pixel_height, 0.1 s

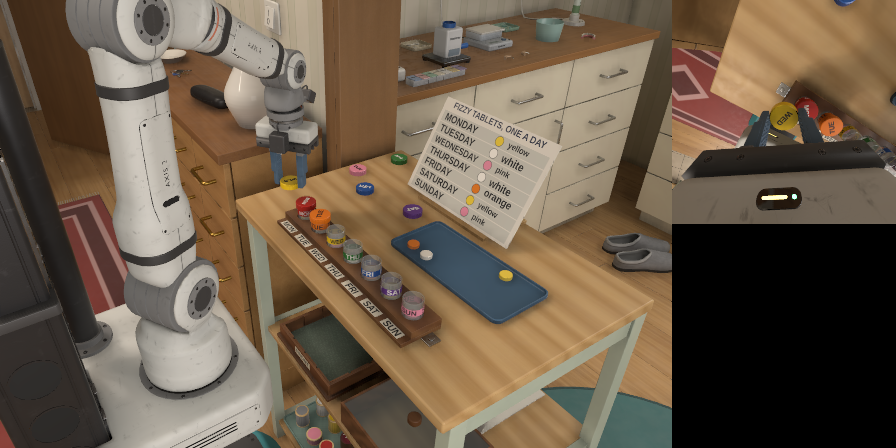R -103 534 993, 0 100 1, 93 1 -37, 40. Base. Camera 627, -1 54 84, 100 2 0

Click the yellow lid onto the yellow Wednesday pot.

R304183103499500499490 B500500500
